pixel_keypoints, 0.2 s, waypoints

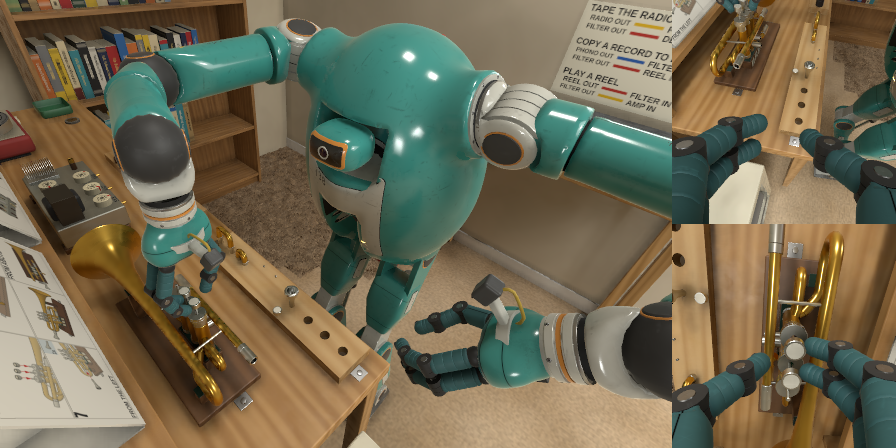R -210 101 532, -6 77 63, -58 49 -65, 25, tips 0 -20 145, 12 24 148, -12 20 147. L 101 141 438, -67 19 72, 56 -51 65, 28, tips 0 21 146, 12 -21 147, -12 -26 147. Base. Camera 1397, 6 -77 -63

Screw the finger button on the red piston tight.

R341520477368597481348626482t500500500i500493499m500499500 L684679499589652496574690503t500500500i500500500m500500500 B500500500
